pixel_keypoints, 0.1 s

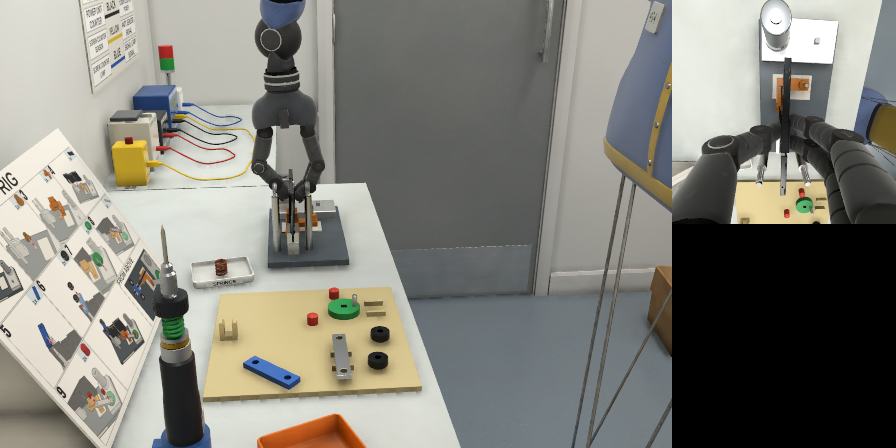R -80 -63 1238, 5 92 38, 100 -7 3, 5, tips 0 -14 176, 15 14 178, -15 15 177. Camera 520, -1 -93 -38

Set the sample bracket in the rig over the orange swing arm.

R448348501448447501459446501t500512495i500487495m500490496
